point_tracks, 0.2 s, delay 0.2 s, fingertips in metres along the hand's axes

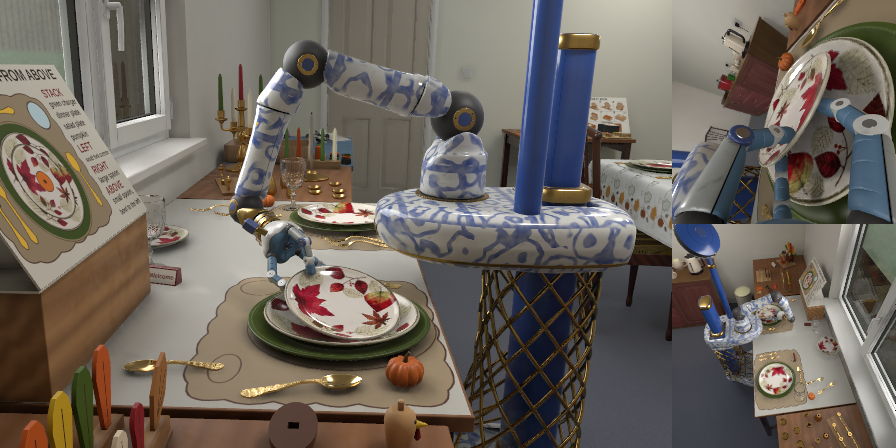R -43 87 1130, 59 48 -64, -21 86 46, 58, tips 0 6 135, 44 23 147, -49 24 147. Base. Camera 457, 2 -97 -25
0: (277.9, 237.5, 1.207)
1: (316.1, 252.0, 1.112)
2: (308.2, 286.3, 1.147)
3 thumb: (0.000, 0.006, 0.135)
4 index: (0.044, 0.023, 0.147)
5 middle: (-0.049, 0.024, 0.147)
base: (0.000, 0.000, 0.000)

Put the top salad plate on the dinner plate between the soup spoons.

0: (279.8, 237.9, 1.201)
1: (317.6, 262.2, 1.112)
2: (307.1, 291.4, 1.153)
3 thumb: (0.000, 0.010, 0.131)
4 index: (0.041, 0.017, 0.146)
5 middle: (-0.047, 0.018, 0.147)
